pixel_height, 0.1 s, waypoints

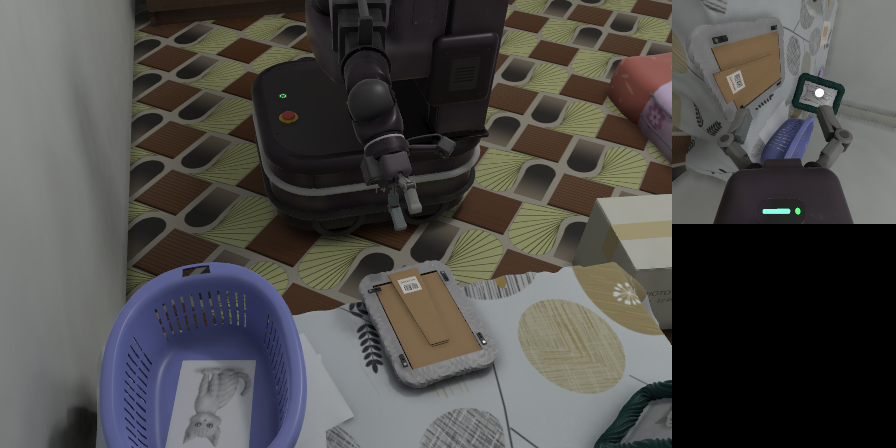R 107 647 672, 26 50 -83, 15 -87 -47, 70. Camera 773, 0 70 72, 100 0 0

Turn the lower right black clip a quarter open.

R408221127
